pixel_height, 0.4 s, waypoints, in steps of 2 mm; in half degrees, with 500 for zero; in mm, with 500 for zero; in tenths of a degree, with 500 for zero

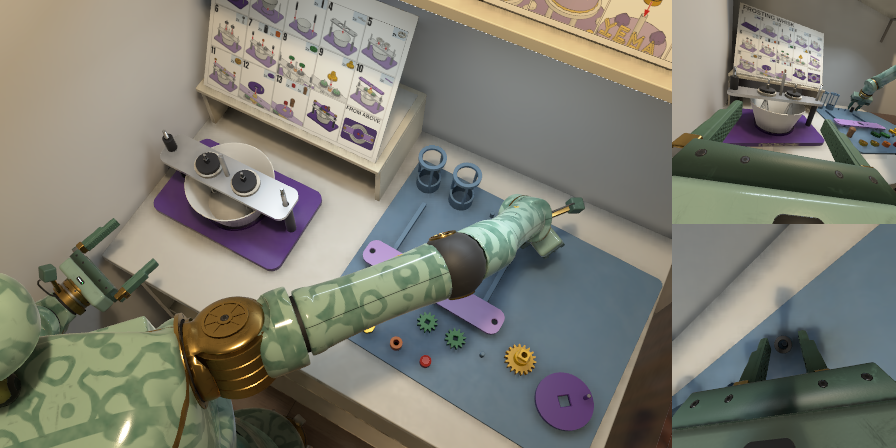R 375 1167 538, 41 88 24, 50 1 -86, 40. L -428 1046 476, 70 -4 72, 72 1 -70, 110. Base. Camera 2025, -4 90 44, 100 4 0

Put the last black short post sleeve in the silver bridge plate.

R541235428500500500460 L130244490 B500500500
